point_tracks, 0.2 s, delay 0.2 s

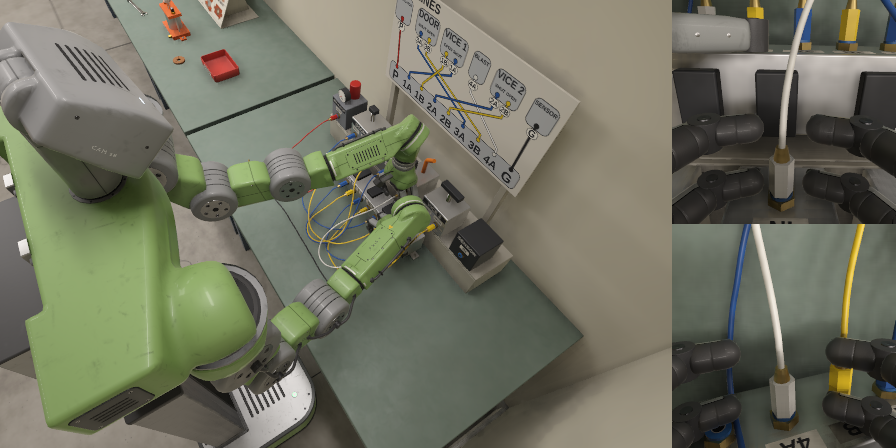R 137 51 1176, -16 28 95, -48 -86 17, 46, tips 19 -31 131, 18 31 130, -18 31 131, -18 -34 130. L 176 -78 1154, 0 53 85, -52 -72 46, 22, tips 19 19 131, 18 -19 131, -18 -19 131, -18 19 131. Base. Camera 1049, 2 -54 -84
0: (393.1, 229.3, 1.062)
1: (386.5, 249.6, 1.170)
2: (375.4, 230.5, 1.182)
3: (0.019, -0.031, 0.131)
4: (0.018, 0.031, 0.130)
5: (-0.018, 0.031, 0.131)
6: (-0.018, -0.034, 0.130)
10: (400.8, 169.7, 1.053)
11: (390.8, 191.3, 1.164)
12: (399.4, 201.3, 1.145)
13: (0.019, 0.019, 0.131)
14: (0.018, -0.019, 0.131)
15: (-0.018, -0.019, 0.131)
16: (-0.018, 0.019, 0.131)
base: (0.000, 0.000, 0.000)

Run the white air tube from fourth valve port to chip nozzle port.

0: (395.1, 227.3, 1.030)
1: (388.2, 248.4, 1.137)
2: (376.9, 229.4, 1.149)
3: (0.019, -0.031, 0.130)
5: (-0.018, 0.030, 0.131)
6: (-0.018, -0.040, 0.132)
10: (400.6, 163.9, 1.026)
11: (390.5, 186.8, 1.137)
12: (398.9, 196.6, 1.118)
13: (0.019, 0.018, 0.131)
16: (-0.018, 0.018, 0.131)
